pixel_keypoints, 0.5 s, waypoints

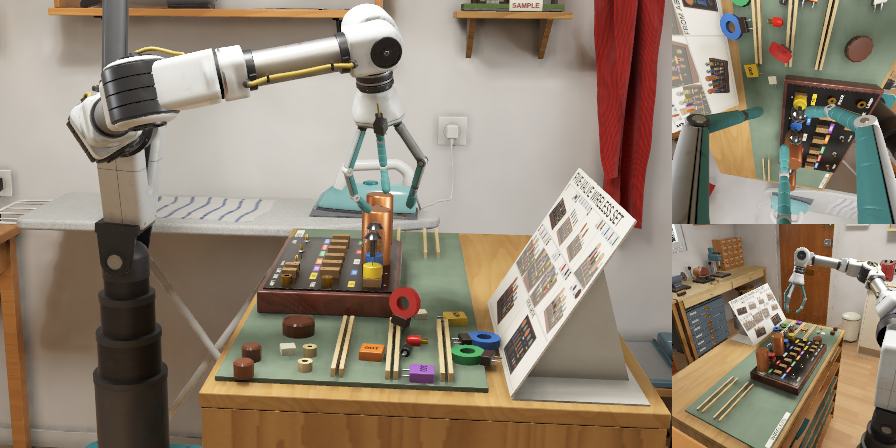R 88 -43 1499, 13 86 50, -87 -15 48, 67, tips 0 -40 200, 34 20 199, -34 20 199. Base. Camera 527, 1 -97 -23

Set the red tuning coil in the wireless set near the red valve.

R545416428559534429554480452t500500500i500500500m500500500 B500500500
